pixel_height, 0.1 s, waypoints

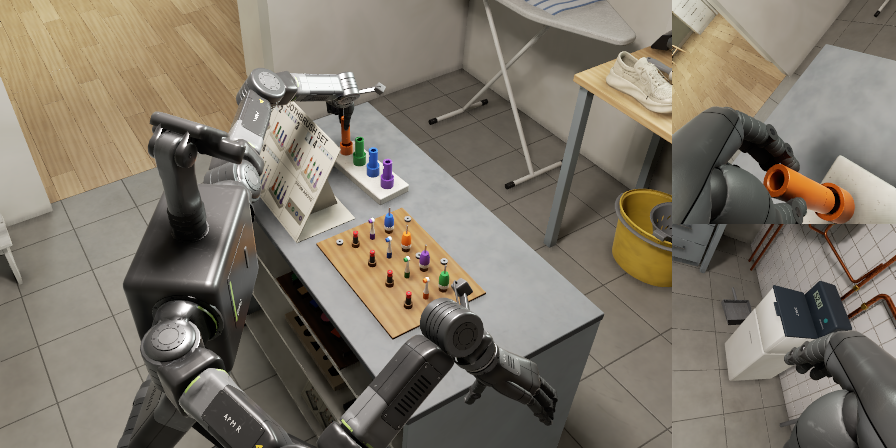R 249 1008 659, 0 100 0, 99 0 -11, 96, tips 15 -12 123, 21 106 124, 4 106 125, -13 107 122, -28 104 102. L -6 1259 1807, -1 100 3, 15 3 -99, 19, tips 15 -30 124, 24 -64 125, 7 -64 125, -10 -42 56, -22 -42 51. Base. Camera 1398, -2 68 73, 100 3 0

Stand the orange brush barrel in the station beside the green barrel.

R506400389500500500500 L345124131498500499486t502482495i499508498m500510496r501501501l500500500 B500500499
